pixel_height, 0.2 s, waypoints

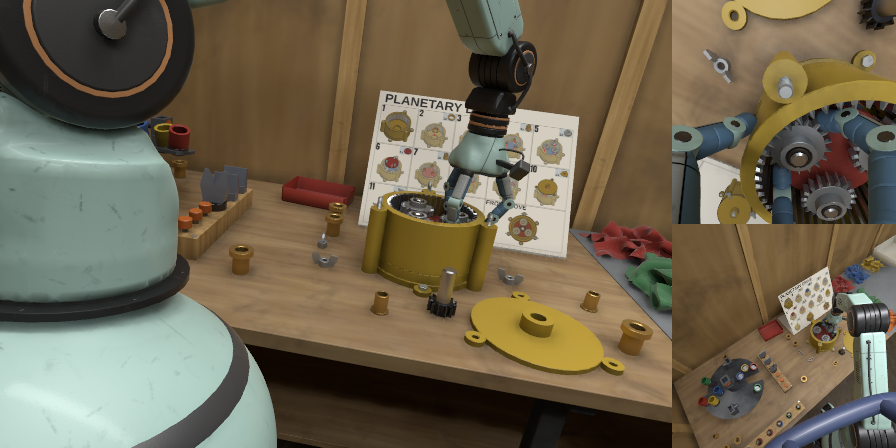R 247 247 736, -1 100 0, -99 -1 14, 56, tips 0 -35 146, 34 20 146, -30 15 146. Base. Camera 342, 4 35 94, 99 -12 0

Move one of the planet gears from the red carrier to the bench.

R462221094500500500485t500515496i479486493m518495495 B500500500
